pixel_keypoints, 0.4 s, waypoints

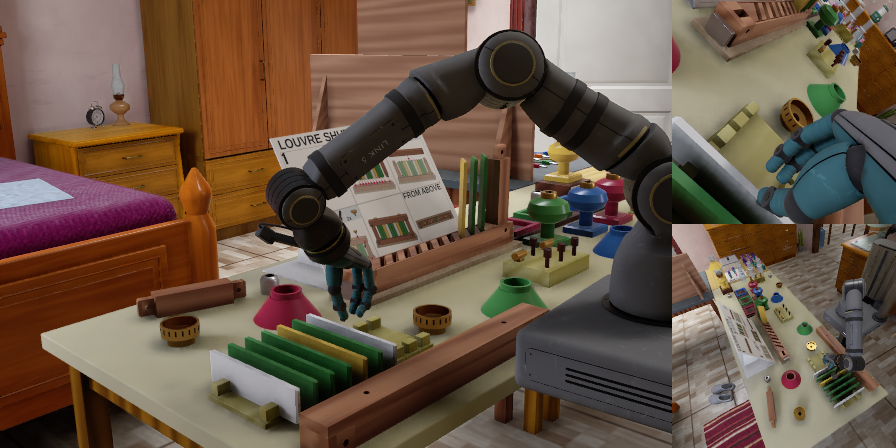R 21 124 1107, 3 96 26, 71 -21 67, 12, tips 13 27 104, 20 52 105, 6 52 105. Base. Camera 479, -3 -97 -25

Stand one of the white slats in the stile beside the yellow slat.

R509536507502660504520649507t499499500i500500500m500500500 B500500500
